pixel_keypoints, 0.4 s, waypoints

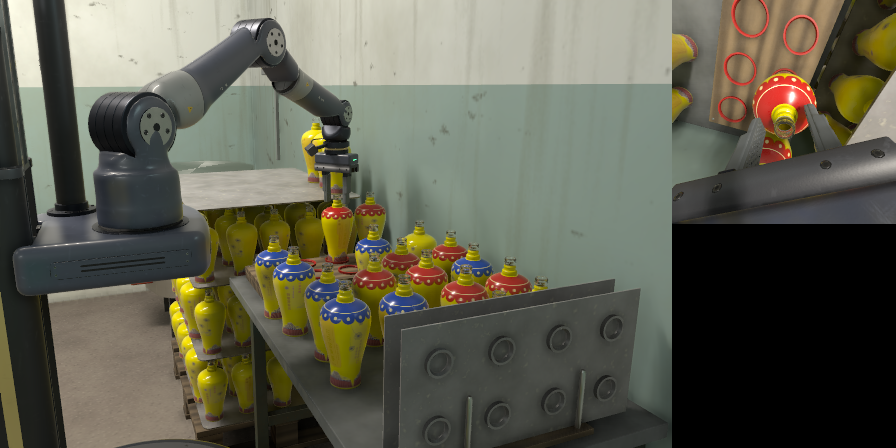R 2 -69 1556, 1 97 23, -84 -12 53, 48. Base. Camera 504, -1 -97 -23

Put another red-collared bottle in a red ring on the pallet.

R501376488512446487491442488 B500500500
